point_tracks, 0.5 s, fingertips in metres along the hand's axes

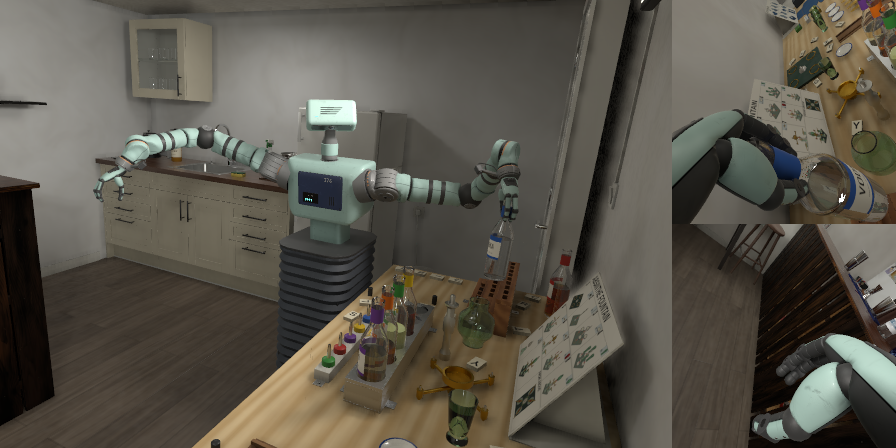R -794 -90 1546, -7 97 25, -82 9 -56, 44, tips 12 11 104, 18 68 105, 3 68 106. L 489 -21 1265, -5 97 22, 1 -22 97, 21, tips 12 -22 104, 19 -55 105, 3 -55 105. Base. Camera 1448, 6 -97 -25
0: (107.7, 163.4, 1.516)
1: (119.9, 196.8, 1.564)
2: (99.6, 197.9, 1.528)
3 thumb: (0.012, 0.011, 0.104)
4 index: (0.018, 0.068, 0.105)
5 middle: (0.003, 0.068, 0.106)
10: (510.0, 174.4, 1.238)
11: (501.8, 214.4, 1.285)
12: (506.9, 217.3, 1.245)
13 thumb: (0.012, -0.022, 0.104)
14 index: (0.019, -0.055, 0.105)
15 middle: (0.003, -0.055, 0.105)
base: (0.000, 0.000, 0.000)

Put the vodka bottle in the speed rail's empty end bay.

0: (107.6, 163.4, 1.516)
1: (119.8, 196.9, 1.564)
2: (99.5, 198.0, 1.528)
5 middle: (0.003, 0.069, 0.106)
10: (466.0, 176.3, 1.248)
11: (460.6, 216.7, 1.287)
12: (461.4, 218.4, 1.262)
13 thumb: (0.014, -0.040, 0.098)
14 index: (0.017, -0.044, 0.101)
15 middle: (0.004, -0.049, 0.103)
